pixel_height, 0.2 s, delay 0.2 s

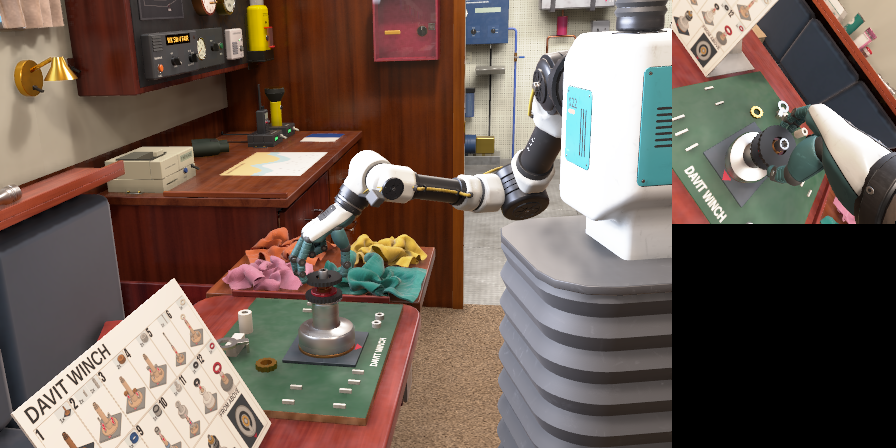R -46 498 1334, -1 100 1, -98 -1 -21, 66, tips 15 8 124, 24 88 126, 6 89 125, -10 43 56, -22 42 51. Base. Camera 677, -1 28 96, 100 4 0

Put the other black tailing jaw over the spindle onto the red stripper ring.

R323278168500500500485t501524497i499485499m500491499r500499500l501499501 B500500500
